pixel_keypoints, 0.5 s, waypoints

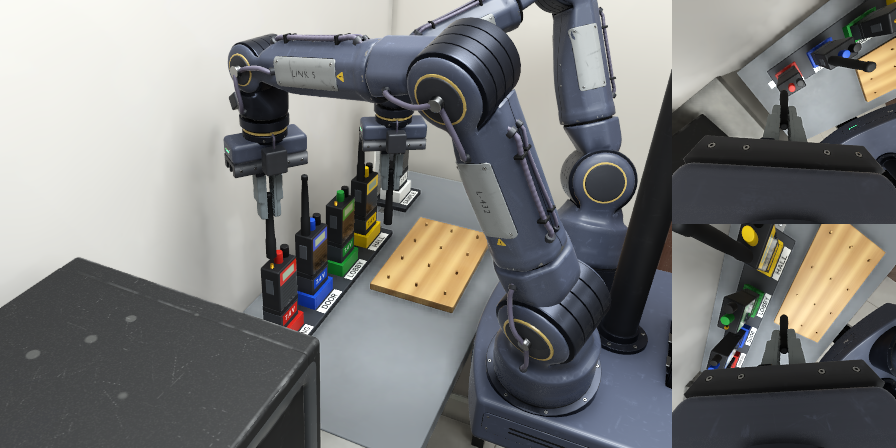R 99 -77 1200, -1 85 52, 100 -4 8, 10. L -101 -24 991, -1 85 52, 90 -22 37, 10. Base. Camera 763, 1 -86 -52

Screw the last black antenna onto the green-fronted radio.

R511289460505388460515386464 L429366500439473498426477502 B500500500
